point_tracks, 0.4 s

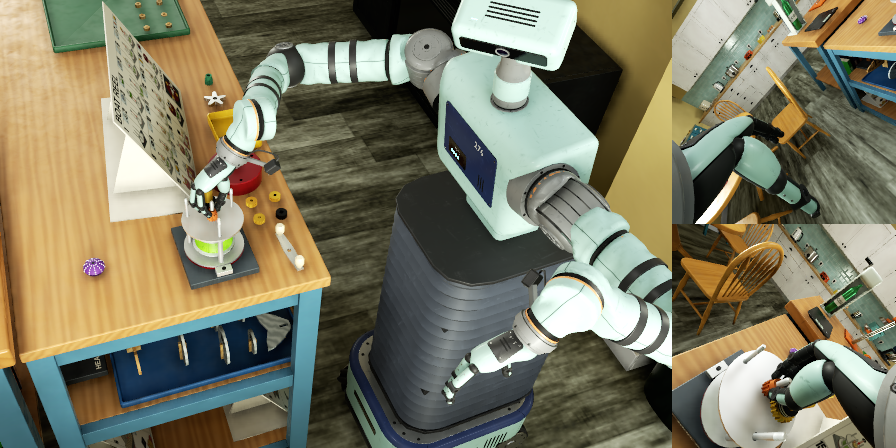R -239 -29 1457, -8 68 73, -86 32 -39, 7, tips 12 28 104, 20 48 105, 4 48 105. L 206 229 1099, -8 68 73, 92 -24 32, 81, tips 13 10 103, 18 -89 104, 3 -90 105. Base. Camera 1188, 8 -68 -73
0: (208.0, 161.7, 1.370)
1: (217.3, 205.7, 1.462)
2: (204.2, 210.2, 1.452)
3: (0.012, 0.028, 0.104)
4: (0.020, 0.048, 0.105)
5: (0.004, 0.048, 0.105)
10: (496.4, 333.7, 1.011)
11: (506.6, 370.7, 1.115)
12: (447.1, 392.1, 1.083)
13: (0.013, 0.010, 0.103)
14: (0.018, -0.089, 0.104)
15: (0.003, -0.090, 0.105)
base: (0.000, 0.000, 0.000)

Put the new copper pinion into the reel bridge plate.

0: (207.2, 151.9, 1.353)
1: (218.1, 196.5, 1.447)
2: (202.0, 202.0, 1.434)
3: (0.012, 0.025, 0.104)
4: (0.020, 0.051, 0.105)
5: (0.005, 0.052, 0.105)
10: (496.0, 333.6, 1.011)
11: (506.3, 370.7, 1.115)
12: (446.8, 392.0, 1.083)
